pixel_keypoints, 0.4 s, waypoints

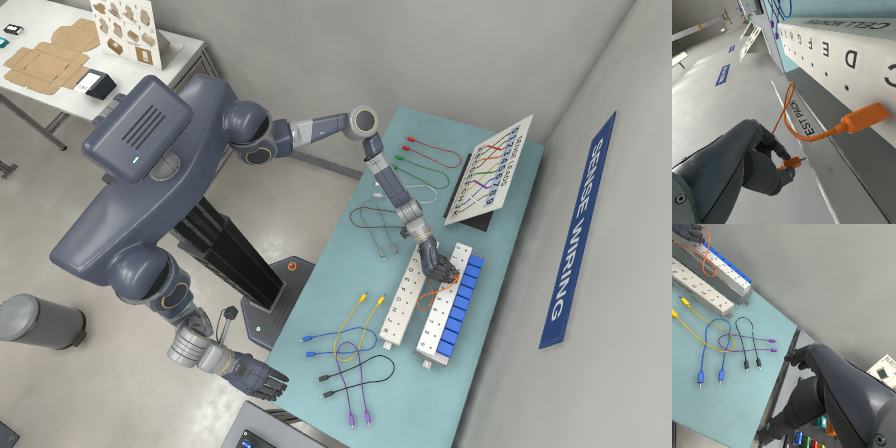R -183 379 945, 12 43 89, 89 35 -28, 96, tips 15 -12 123, 21 106 124, 4 106 125, -13 107 122, -28 104 102. L 352 157 1096, 88 48 2, 44 -82 36, 1, tips 15 -35 124, 17 -58 126, 7 -45 62, -11 -43 56, -22 -42 51. Base. Camera 1222, -12 -43 -89

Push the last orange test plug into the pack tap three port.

L582548516617574515616579518t505465481i507537478m500501501r500500501l501501500 B500500500
